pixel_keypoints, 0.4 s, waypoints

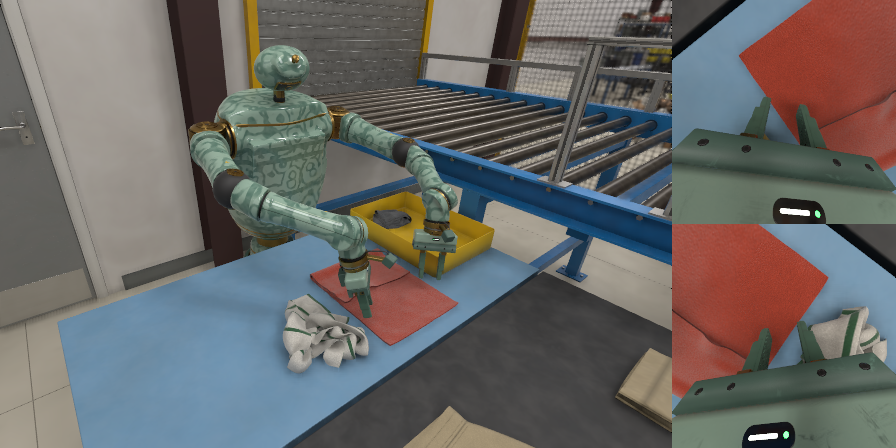R 77 202 928, 25 88 41, -12 45 -88, 37. L 261 139 1053, -7 97 22, -99 -9 10, 37. Base. Camera 655, 3 -89 -46

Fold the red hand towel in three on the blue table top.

R520569490537618487535641486 L603515498587578488609581487 B500500500
